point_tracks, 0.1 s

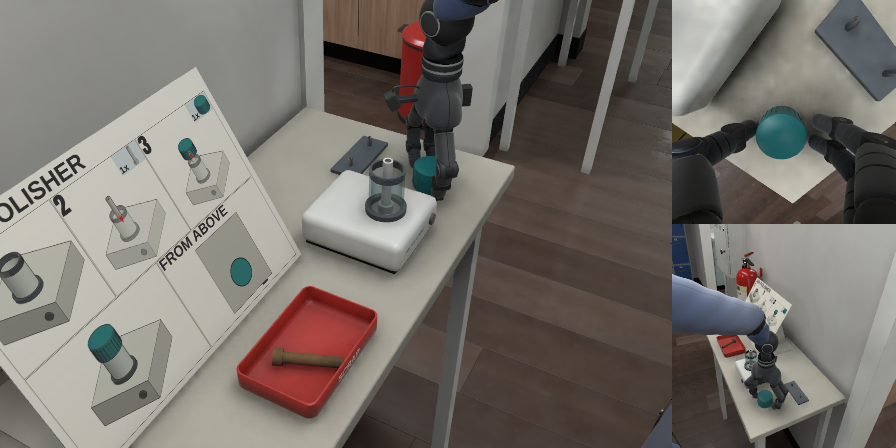R 154 -84 1190, 0 78 63, -16 -62 77, 68, tips 0 -46 173, 15 44 175, -15 44 175. Camera 1566, 0 -78 -63
0: (436.8, 106.4, 1.115)
1: (437.4, 187.3, 1.157)
2: (423.2, 156.4, 1.224)
3: (0.000, -0.046, 0.173)
4: (0.015, 0.044, 0.175)
5: (-0.015, 0.044, 0.175)

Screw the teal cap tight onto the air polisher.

0: (437.0, 106.2, 1.115)
1: (436.8, 185.4, 1.160)
2: (424.0, 157.8, 1.221)
3: (0.000, -0.040, 0.166)
4: (0.015, 0.035, 0.162)
5: (-0.015, 0.036, 0.162)
